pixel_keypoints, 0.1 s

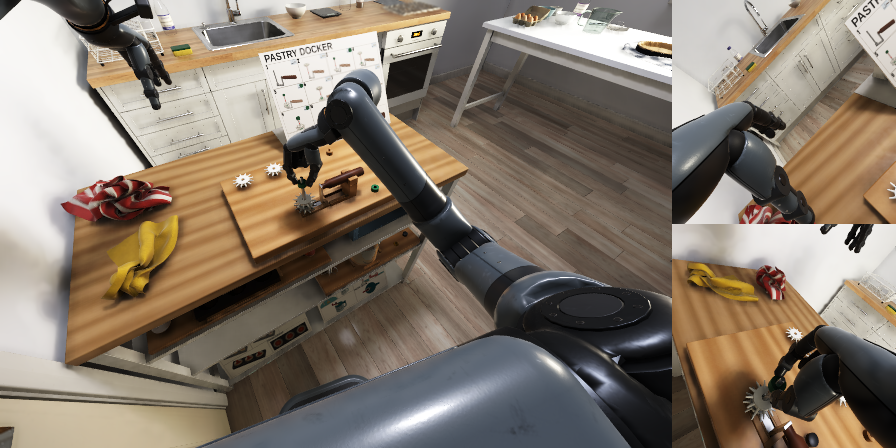R -77 -105 572, -7 74 67, -91 -33 26, 6, tips 17 31 123, 25 63 125, 6 44 64, -13 42 57. L -386 -291 533, 0 61 79, 31 75 -58, 96, tips 17 13 122, 29 -106 123, 6 -107 125, -18 -107 121. Camera 522, 0 -61 -79

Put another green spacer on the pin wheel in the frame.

R467375547471448543464444539t502509497i499490497m500500501r500500500 L284195500
